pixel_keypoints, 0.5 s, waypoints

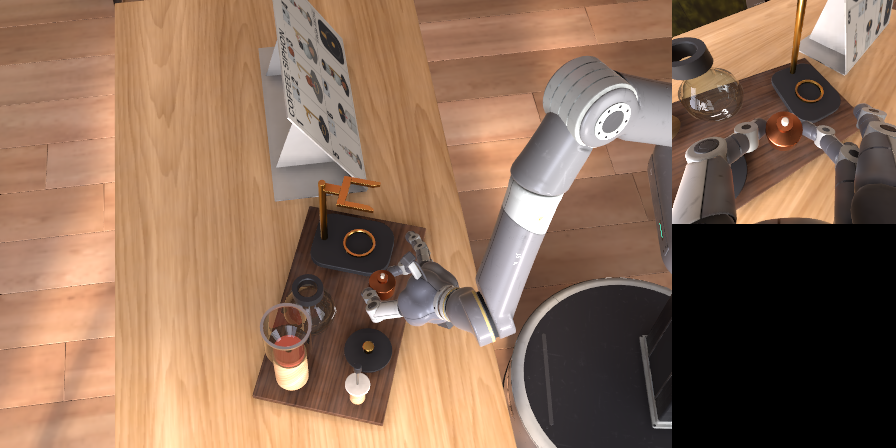R 89 109 1786, -56 -13 82, 70 -61 38, 42, tips 0 -34 175, 30 99 175, 0 32 177, -30 99 175. Camera 1648, -1 -54 -84

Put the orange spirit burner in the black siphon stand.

R561558484523536494546521487t500513497i500496501m500481494r500496501
